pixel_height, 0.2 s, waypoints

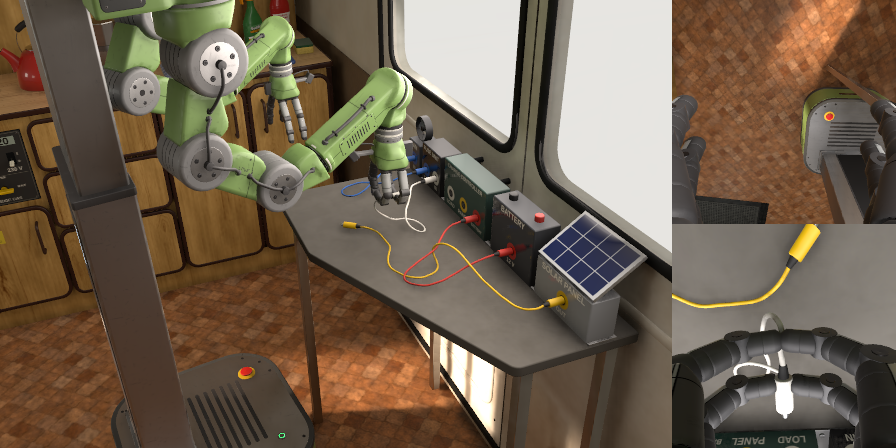R 68 742 1332, -4 100 -1, -29 0 96, 0, tips 18 -7 131, 18 4 131, -18 11 130, -18 -13 130. L -177 728 1745, 0 100 0, 44 0 -90, 126, tips 18 74 147, 18 -74 147, -18 -74 147, -18 74 147. Base. Camera 802, -3 51 86, 100 6 0

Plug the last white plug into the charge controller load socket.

R407200051500499500501t500512492i500482487m500484491r500516490 L286126074 B500500500
